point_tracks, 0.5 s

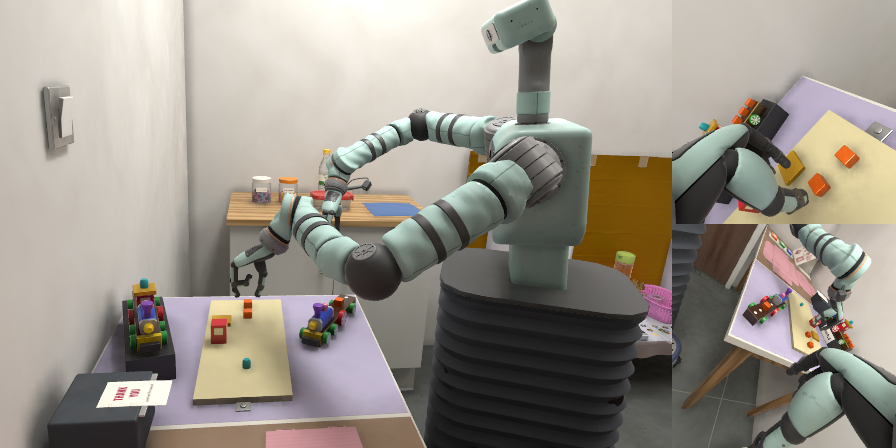R -14 26 1392, -5 96 29, -37 25 -89, 61, tips 13 -11 103, 13 89 104, 6 36 62. L -188 144 1088, -5 96 27, 99 1 16, 17, tips 12 -19 105, 13 -60 106, 5 -37 62. Base. Camera 517, 5 -96 -27
0: (331.7, 189.6, 1.357)
1: (335.2, 228.8, 1.428)
2: (323.9, 236.9, 1.356)
3: (0.013, -0.011, 0.103)
4: (0.013, 0.089, 0.104)
5: (0.006, 0.036, 0.062)
10: (246.8, 236.9, 1.056)
11: (255.4, 290.9, 1.091)
12: (237.5, 291.1, 1.085)
13: (0.012, -0.019, 0.105)
14: (0.013, -0.060, 0.106)
15: (0.005, -0.037, 0.062)
base: (0.000, 0.000, 0.000)

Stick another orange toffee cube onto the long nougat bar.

0: (331.6, 189.7, 1.357)
1: (335.1, 228.9, 1.428)
2: (323.9, 237.0, 1.356)
4: (0.013, 0.088, 0.104)
5: (0.006, 0.037, 0.061)
10: (246.8, 252.9, 1.070)
11: (255.2, 305.6, 1.105)
12: (237.6, 305.9, 1.099)
13: (0.012, -0.018, 0.105)
